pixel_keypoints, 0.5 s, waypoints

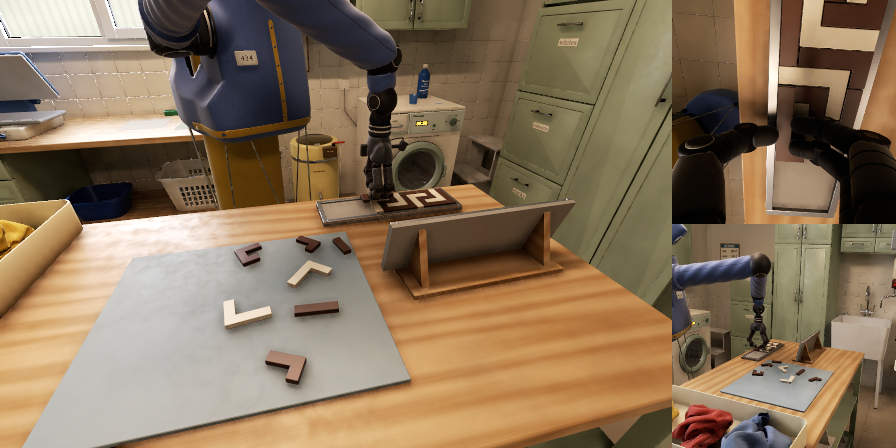R 116 -88 917, 0 85 52, 22 51 -83, 12, tips 0 -18 159, 15 17 160, -15 17 160. Camera 430, -1 -86 -52

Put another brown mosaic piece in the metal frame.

R541399503537455497539459508t500502499i500498499m500498499
